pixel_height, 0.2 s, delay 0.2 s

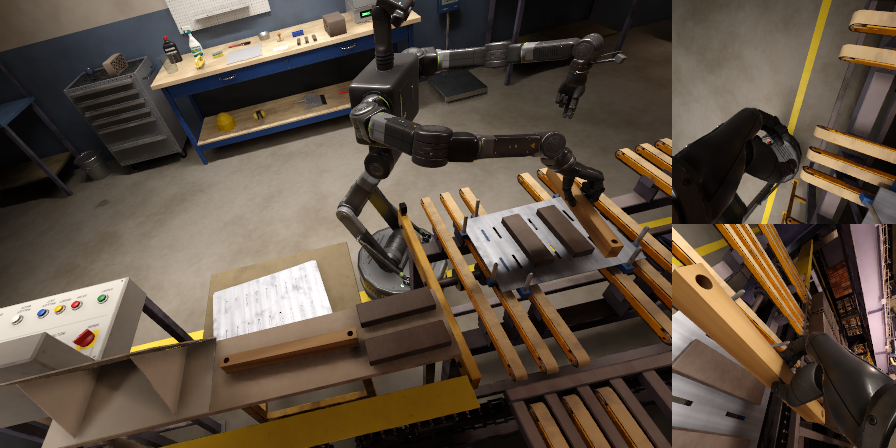R 571 761 719, 8 93 -35, 100 -7 5, 23, tips 16 27 124, 24 65 126, 7 65 125, -10 43 56, -22 42 51. L 738 755 1161, -34 76 -56, -34 -65 -68, 28, tips 15 -26 124, 24 -68 125, 6 -68 125, -10 -40 66, -21 -39 59. Base. Camera 1065, -13 70 70, 98 18 0

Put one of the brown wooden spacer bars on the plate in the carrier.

R604193290499484499485t501520494i498490497m500491497r500500500l500500500 L568113310500500500501t500500500i500499500m500501500r500500500l500500500 B500500500
